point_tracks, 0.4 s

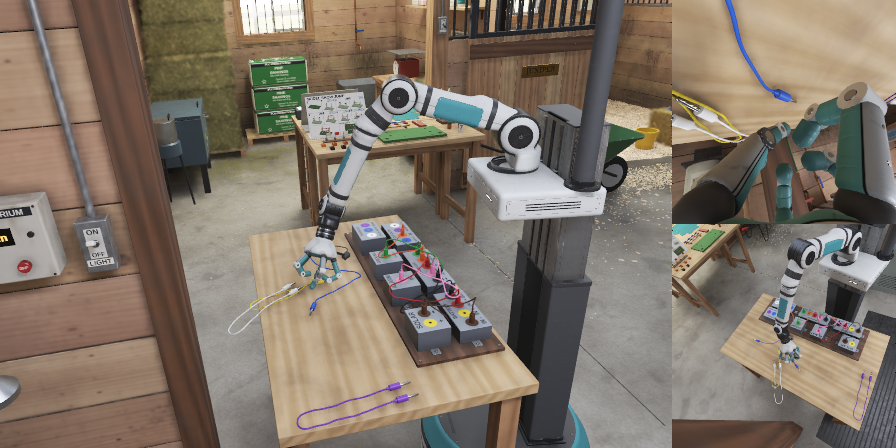R -73 190 1569, -24 96 -12, -33 -20 -92, 20, tips 0 0 146, 26 -9 108, 16 22 108, -16 21 109, -26 -8 109. Base. Camera 891, -5 -91 -42
0: (320.9, 246.7, 1.584)
1: (314.0, 284.4, 1.588)
2: (309.2, 283.3, 1.551)
3: (0.000, 0.000, 0.146)
4: (0.026, -0.009, 0.108)
5: (0.016, 0.022, 0.108)
6: (-0.016, 0.021, 0.109)
7: (-0.026, -0.008, 0.109)
base: (0.000, 0.000, 0.000)

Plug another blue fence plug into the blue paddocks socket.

0: (315.3, 247.6, 1.598)
1: (313.4, 286.0, 1.592)
2: (310.4, 284.7, 1.554)
6: (-0.016, 0.022, 0.109)
7: (-0.026, -0.009, 0.109)
